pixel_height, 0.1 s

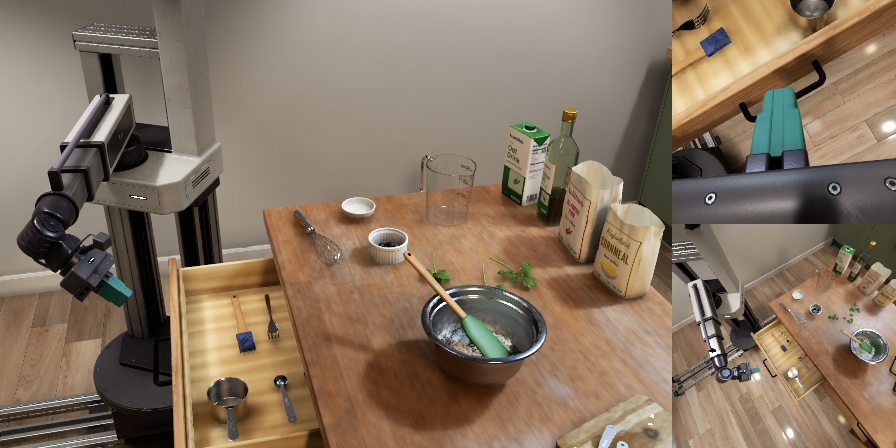R -412 790 1068, 74 66 -12, -15 0 -99, 0. Base. Camera 1009, 0 51 86, 100 0 0

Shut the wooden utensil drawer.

R123306193500500498500 B500500500
